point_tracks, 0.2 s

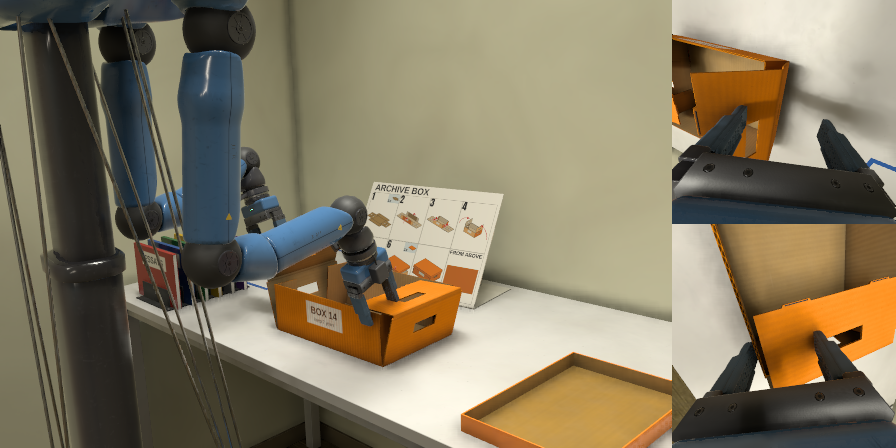R 89 172 1495, 30 85 44, 66 -51 55, 75. L -151 61 1761, 32 95 0, -63 22 74, 94. Base. Camera 617, -5 -97 -22
0: (361.8, 258.1, 1.442)
1: (363.4, 319.8, 1.469)
2: (392.3, 293.1, 1.521)
10: (257.2, 201.4, 1.762)
11: (260.0, 252.5, 1.803)
12: (286.7, 243.5, 1.719)
base: (0.000, 0.000, 0.000)

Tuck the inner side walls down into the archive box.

0: (362.6, 260.4, 1.443)
1: (363.3, 322.1, 1.468)
2: (392.3, 296.4, 1.521)
10: (269.1, 210.3, 1.747)
11: (273.4, 263.2, 1.776)
12: (299.5, 250.1, 1.692)
